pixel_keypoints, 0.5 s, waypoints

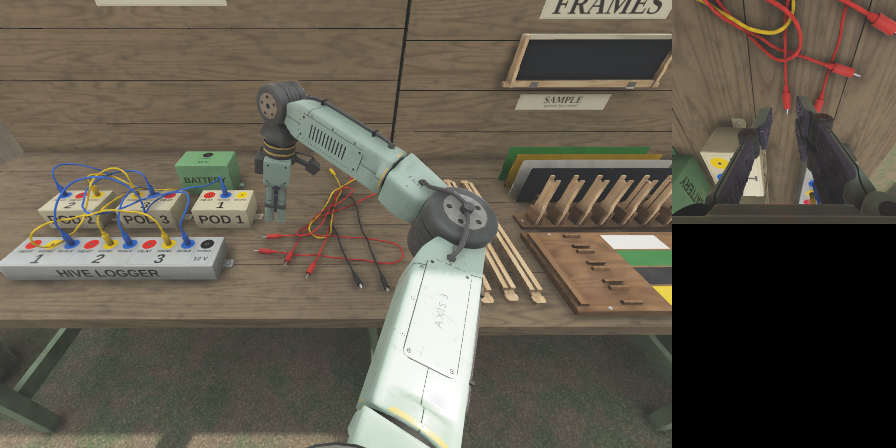R -139 -33 685, -17 75 63, 3 65 -76, 26. Base. Head 0 40. Camera 502, 0 -77 -64

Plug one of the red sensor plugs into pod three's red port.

R445450568443501557441520559 B500500500
